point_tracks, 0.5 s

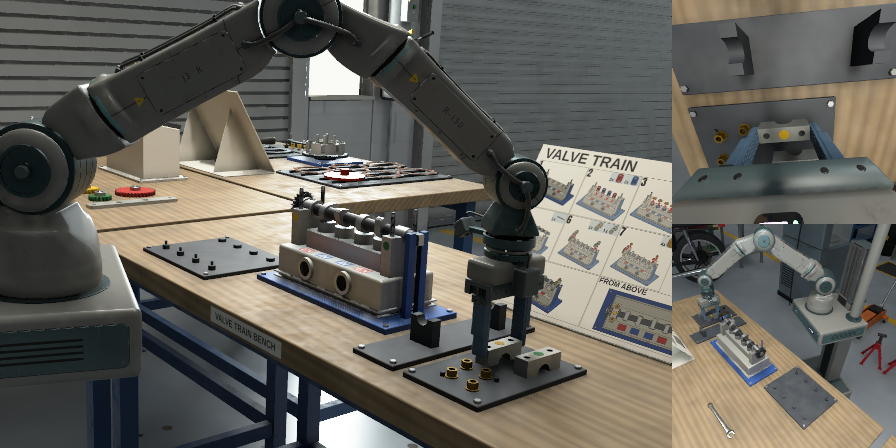R 225 162 1147, -5 98 21, 78 -10 62, 69. Base. Camera 1244, 4 -98 -21
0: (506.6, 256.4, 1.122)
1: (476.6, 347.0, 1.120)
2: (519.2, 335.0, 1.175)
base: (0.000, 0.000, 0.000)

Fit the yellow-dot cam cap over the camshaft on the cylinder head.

0: (496.1, 202.9, 1.128)
1: (468.9, 292.4, 1.129)
2: (506.9, 284.0, 1.178)
